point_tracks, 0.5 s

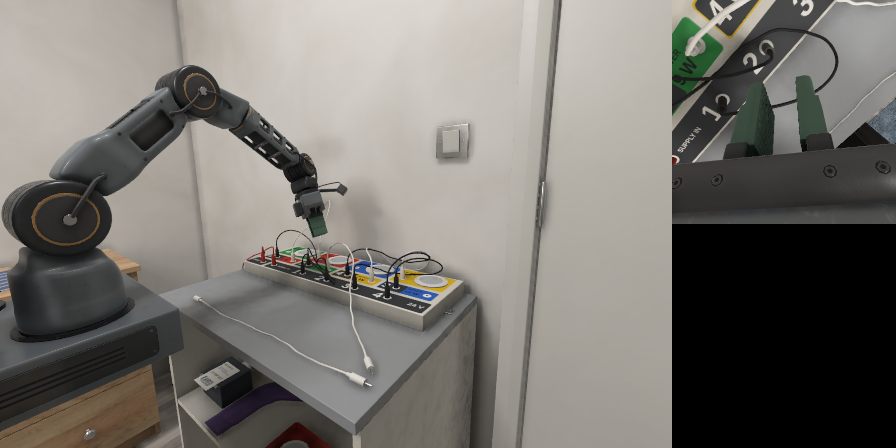R -48 21 874, 31 95 -6, 23 -14 -96, 22. Base. Camera 1140, -3 -98 -18
0: (305.2, 190.2, 0.882)
1: (316.7, 231.2, 0.894)
2: (319.3, 229.6, 0.854)
base: (0.000, 0.000, 0.000)

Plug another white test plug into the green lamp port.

0: (317.2, 192.8, 0.816)
1: (321.0, 239.3, 0.808)
2: (329.6, 235.0, 0.771)
